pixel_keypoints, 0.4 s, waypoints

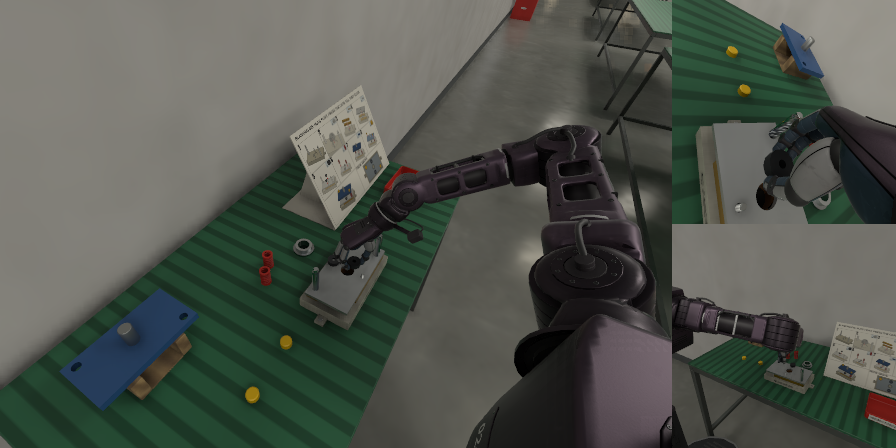R 41 85 735, -5 72 69, -97 13 -21, 21, tips 12 23 104, 20 57 105, 5 56 105, -9 35 47, -18 35 43. Base. Camera 1493, 5 -72 -69

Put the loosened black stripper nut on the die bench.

R483495404489559409475557421t503522492i499489497m500490497r501499501l501499500 B500500500
